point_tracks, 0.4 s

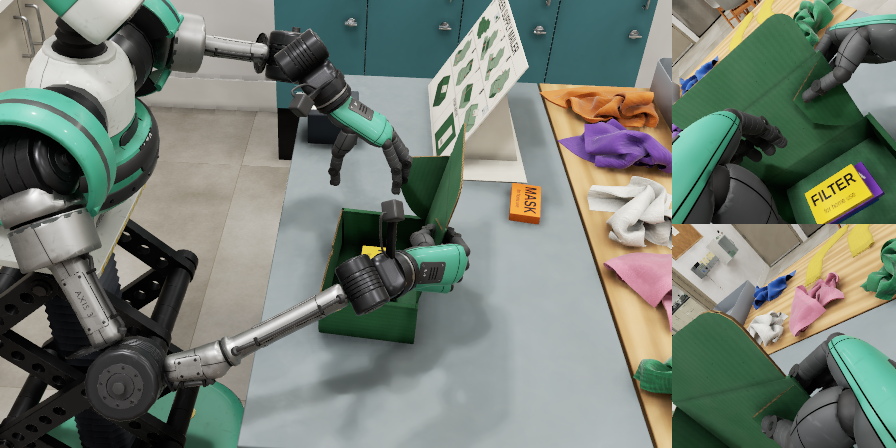R 162 15 1210, 12 -37 92, 98 20 -4, 3, tips 18 30 123, 21 48 125, 5 47 125, -12 47 120, -27 49 109. L 47 -67 1247, -2 81 59, -99 -11 12, 81, tips 15 1 124, 21 -95 126, 4 -95 125, -13 -96 122, -28 -96 107. Base. Camera 1719, 2 -80 -60
0: (442.1, 266.0, 1.099)
1: (434.3, 231.0, 1.210)
2: (449.1, 234.1, 1.209)
3: (0.018, 0.030, 0.123)
4: (0.021, 0.048, 0.125)
5: (0.005, 0.047, 0.125)
6: (-0.012, 0.047, 0.120)
7: (-0.027, 0.049, 0.109)
10: (368.5, 112.3, 1.176)
11: (333.3, 177.0, 1.253)
12: (397.4, 183.8, 1.241)
13: (0.015, 0.001, 0.124)
14: (0.021, -0.095, 0.126)
15: (0.004, -0.095, 0.125)
16: (-0.013, -0.096, 0.122)
17: (-0.028, -0.096, 0.107)
base: (0.000, 0.000, 0.000)

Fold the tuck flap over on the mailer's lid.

0: (441.4, 271.1, 1.106)
1: (434.0, 236.8, 1.217)
2: (446.8, 239.6, 1.216)
3: (0.018, 0.067, 0.105)
4: (0.019, 0.026, 0.112)
5: (0.005, 0.034, 0.117)
6: (-0.011, 0.044, 0.119)
7: (-0.028, 0.049, 0.109)
10: (398.9, 72.3, 1.128)
11: (368.1, 145.3, 1.206)
12: (435.1, 146.5, 1.188)
14: (0.021, -0.094, 0.126)
17: (-0.027, -0.097, 0.106)
